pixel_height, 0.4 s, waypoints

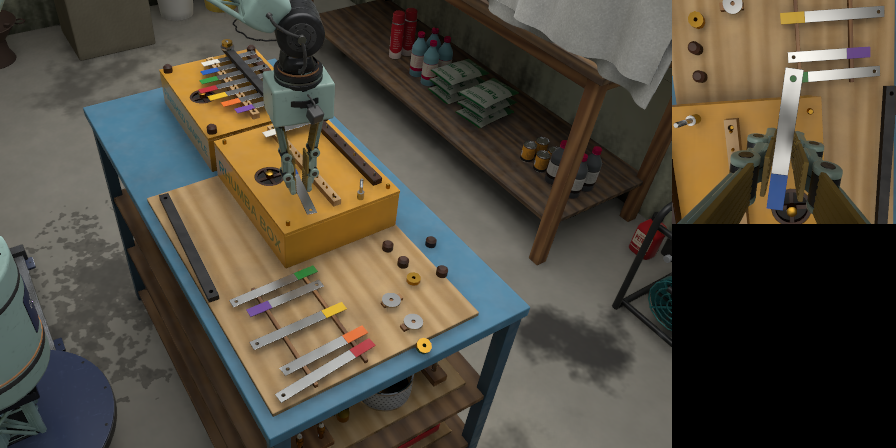R -49 870 1069, 0 100 -2, -95 0 -32, 20. Base. Camera 1072, 2 68 73, 100 -3 0

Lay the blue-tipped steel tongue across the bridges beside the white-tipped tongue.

R298151207502427501492 B500500500
